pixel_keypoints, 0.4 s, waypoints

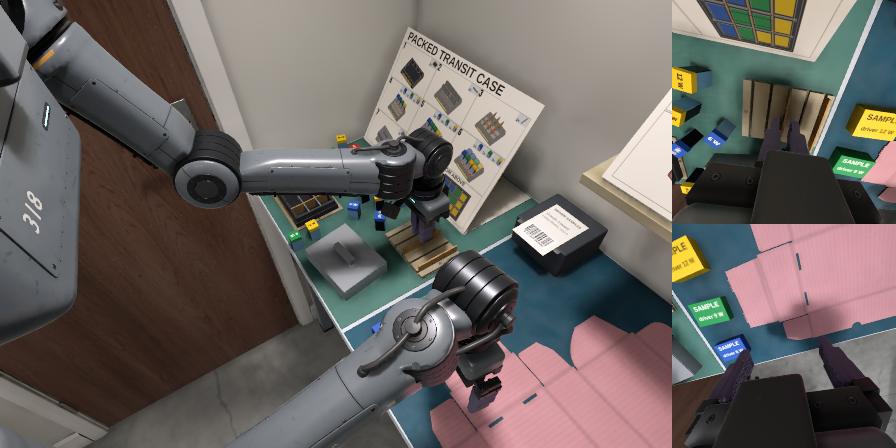R 172 206 598, 13 65 75, 37 67 -64, 94. L 179 15 870, 12 65 75, 47 63 -62, 14. Base. Camera 739, -13 -65 -75

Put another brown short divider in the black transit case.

R627657500 L586457514590524513580509513 B500500500
